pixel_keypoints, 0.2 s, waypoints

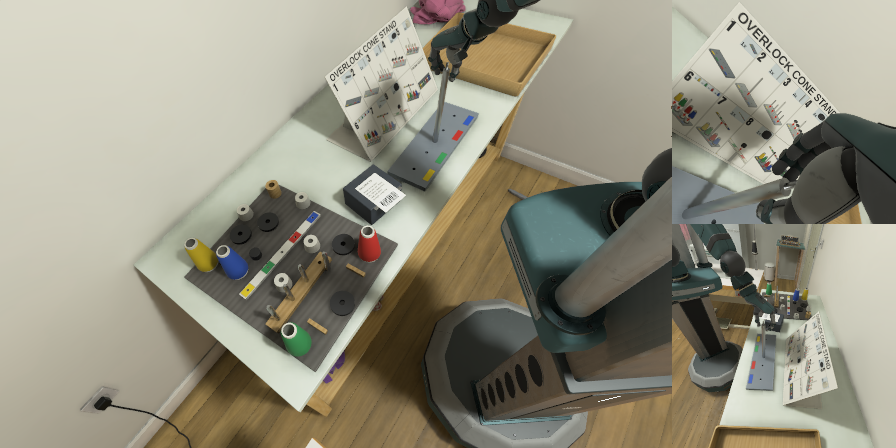R 278 -384 905, 23 45 86, -58 -65 50, 28, tips 16 25 125, 21 68 125, 4 68 125. Base. Camera 1636, -11 -54 -83

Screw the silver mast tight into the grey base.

R607212497615278502602269497t500500500i499500500m499499500 B500500500
